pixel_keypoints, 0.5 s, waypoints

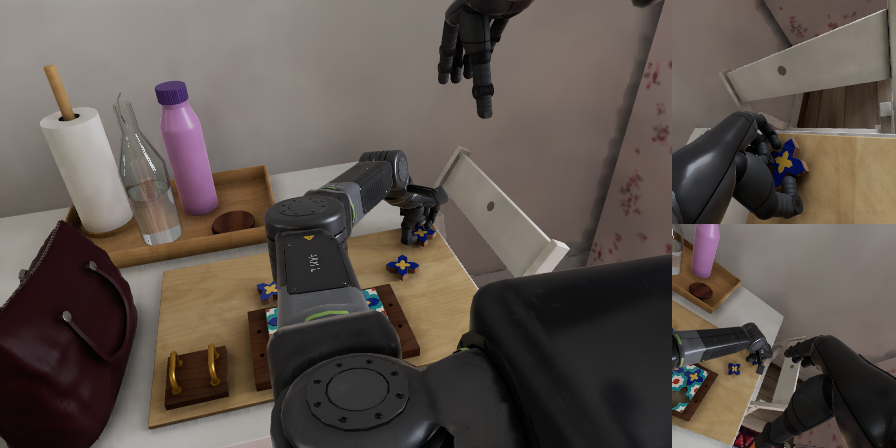R 152 -159 585, 6 82 57, -15 -56 82, 96, tips 15 -12 123, 21 106 124, 4 106 125, -13 107 122, -28 104 102. L 171 25 1013, 6 82 57, -64 47 -61, 23, tips 17 -20 107, 17 -73 107, 6 -44 74, -10 -40 66, -22 -39 59. Base. Camera 621, -6 -82 -57

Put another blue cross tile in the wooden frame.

R637138499646325499610276499 L584441500577522503587510497t500495499i500508500m500500500r500500500l500500499
